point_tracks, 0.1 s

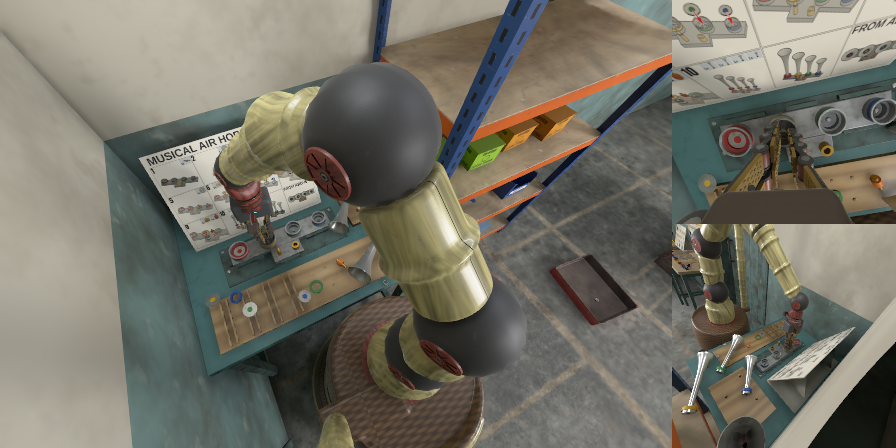R -206 28 806, -1 51 86, 96 -24 15, 12. Camera 778, 0 -51 -86
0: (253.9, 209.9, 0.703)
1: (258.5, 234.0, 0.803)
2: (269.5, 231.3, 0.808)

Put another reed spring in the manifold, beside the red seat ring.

0: (254.0, 210.4, 0.704)
1: (259.0, 234.3, 0.805)
2: (269.1, 231.9, 0.809)
